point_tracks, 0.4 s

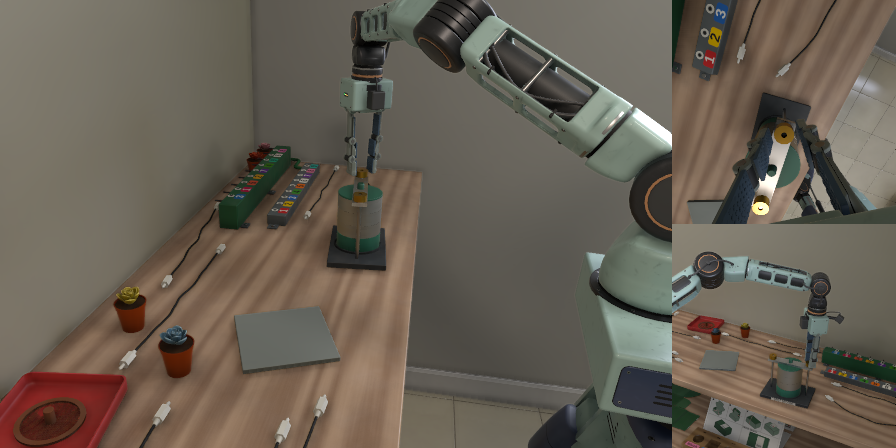R 57 -132 1212, -4 92 39, 88 -15 44, 37. Base. Camera 1391, 3 -91 -40
0: (364.2, 108.0, 1.165)
1: (349.5, 164.2, 1.200)
2: (372.1, 161.4, 1.225)
base: (0.000, 0.000, 0.000)

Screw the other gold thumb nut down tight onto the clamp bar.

0: (364.4, 108.8, 1.164)
1: (353.3, 166.4, 1.191)
2: (368.6, 160.9, 1.232)
